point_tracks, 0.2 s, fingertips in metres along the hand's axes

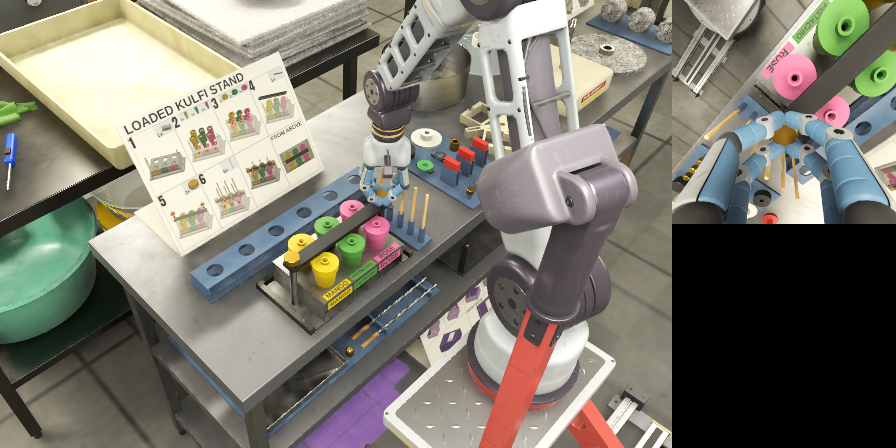R 95 -61 1268, 0 71 70, -100 -1 0, 0, tips 19 -5 145, 18 7 145, -18 7 145, -18 -6 145. Camera 992, 0 -71 -70
0: (385.5, 145.6, 1.184)
1: (386.8, 193.1, 1.268)
2: (376.9, 193.1, 1.268)
3 thumb: (0.019, -0.005, 0.145)
4 index: (0.018, 0.007, 0.145)
5 middle: (-0.018, 0.007, 0.145)
6 ring: (-0.018, -0.006, 0.145)

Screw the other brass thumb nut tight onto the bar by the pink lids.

0: (385.7, 145.4, 1.185)
1: (386.4, 194.6, 1.265)
2: (377.4, 191.6, 1.272)
3 thumb: (0.018, -0.004, 0.145)
4 index: (0.018, 0.004, 0.144)
5 middle: (-0.018, 0.003, 0.144)
6 ring: (-0.018, -0.003, 0.144)
